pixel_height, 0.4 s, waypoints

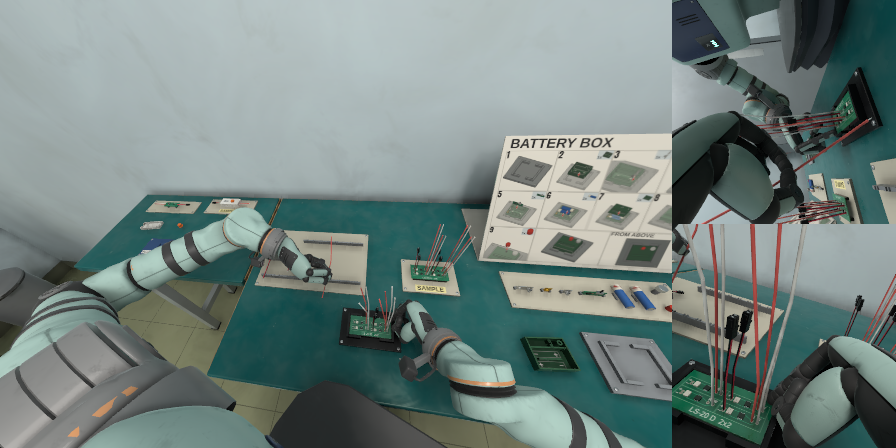R 75 507 164, -52 83 18, 21 -8 98, 0, tips 18 37 68, 14 42 105, 5 37 63. L -48 422 245, 77 60 22, -44 25 86, 0, tips 15 -34 91, 16 -43 92, 5 -37 55. Base. Head 29 39. Camera 532, -7 75 66, 100 9 0

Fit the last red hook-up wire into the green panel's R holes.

R390319023499499500500t500501500i499510501m500500500 L336285116531526469501t501496498i500503498m500500501 B500500500
